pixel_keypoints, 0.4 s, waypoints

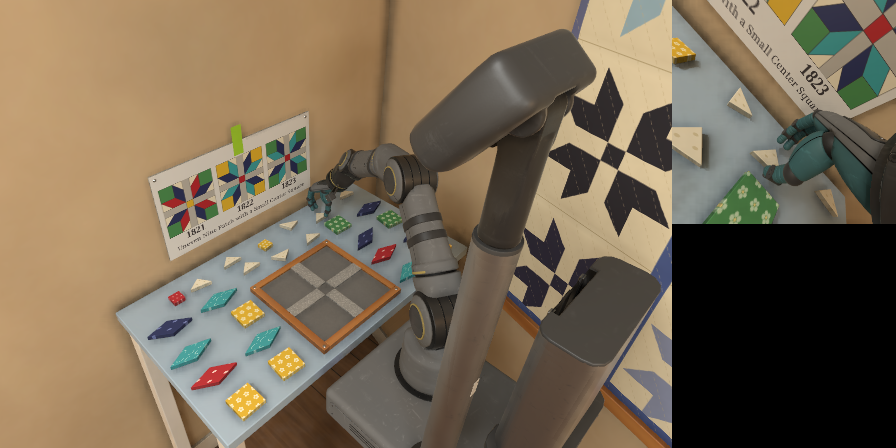R -46 -40 1391, -2 78 62, -74 -43 51, 34, tips 13 16 105, 18 63 106, 4 63 105. Base. Camera 1691, 1 -78 -63

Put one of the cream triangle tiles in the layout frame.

R482433511488490512476480509t500500500i500500500m500500500 B500500500
